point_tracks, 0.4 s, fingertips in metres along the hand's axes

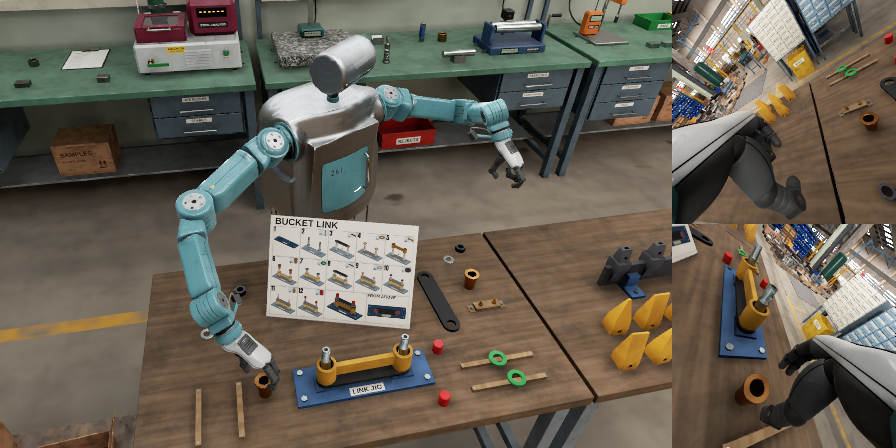R -185 365 1182, -1 79 62, 86 33 -39, 60, tips 15 10 124, 23 85 126, 6 85 125. L 527 -127 1540, -2 79 62, -61 -50 62, 33, tips 15 -14 109, 15 -80 110, 7 -44 74. Base. Camera 1118, 2 -79 -62
0: (253.7, 343.1, 1.108)
1: (245.0, 367.4, 1.198)
2: (271.5, 382.2, 1.166)
3 thumb: (0.015, 0.010, 0.124)
4 index: (0.023, 0.085, 0.126)
5 middle: (0.006, 0.085, 0.125)
10: (512.5, 148.7, 1.466)
11: (496.4, 178.7, 1.556)
12: (510.2, 186.2, 1.524)
13 thumb: (0.015, -0.014, 0.109)
14 index: (0.015, -0.080, 0.110)
15 middle: (0.007, -0.044, 0.074)
base: (0.000, 0.000, 0.000)

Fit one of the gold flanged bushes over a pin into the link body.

0: (259.3, 347.1, 1.140)
1: (250.3, 370.5, 1.230)
2: (276.4, 384.9, 1.199)
4 index: (0.024, 0.085, 0.126)
10: (512.6, 148.7, 1.466)
11: (496.5, 178.6, 1.556)
12: (510.3, 186.2, 1.524)
